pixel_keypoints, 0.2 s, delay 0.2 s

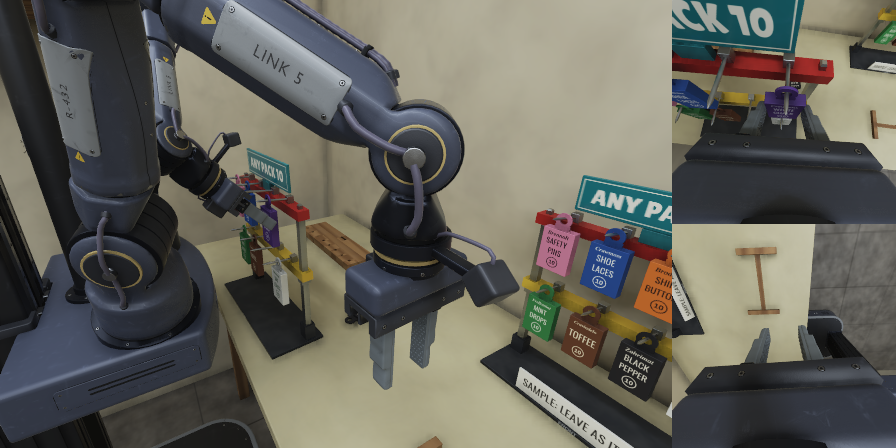R 68 144 363, 2 92 38, -84 22 -49, 40. L -148 -11 714, 61 50 62, 54 32 -78, 50. Base. Camera 559, -2 -92 -38

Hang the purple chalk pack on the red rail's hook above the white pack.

L386443512439498514427485507 B500500500
